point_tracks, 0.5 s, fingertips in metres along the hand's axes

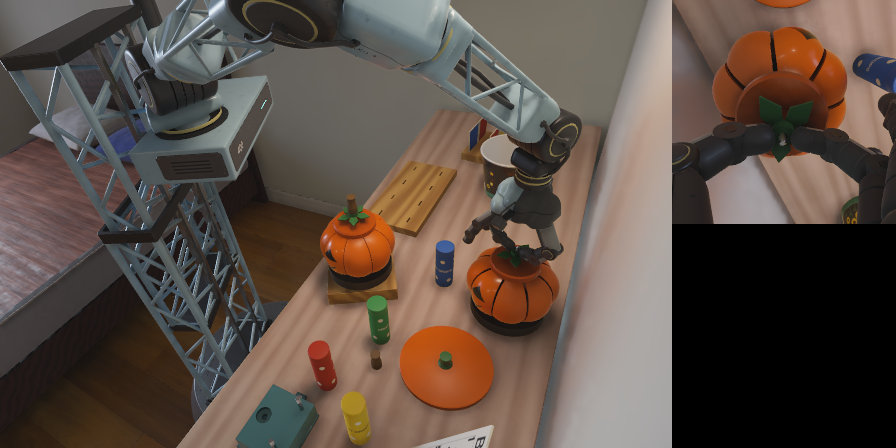R 367 56 859, 12 75 65, -61 -46 64, 13, tips 0 -20 157, 30 95 176, 0 16 160, -30 94 176. Base. Camera 818, -14 -76 -64
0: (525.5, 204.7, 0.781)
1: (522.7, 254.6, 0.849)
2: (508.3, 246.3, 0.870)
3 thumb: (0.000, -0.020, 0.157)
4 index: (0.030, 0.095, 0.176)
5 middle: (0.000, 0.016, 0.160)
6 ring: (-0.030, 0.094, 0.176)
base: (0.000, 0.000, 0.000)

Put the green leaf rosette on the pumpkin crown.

0: (525.3, 205.6, 0.782)
1: (519.7, 253.7, 0.854)
2: (511.0, 248.7, 0.867)
3 thumb: (0.000, -0.017, 0.155)
5 middle: (0.000, 0.010, 0.157)
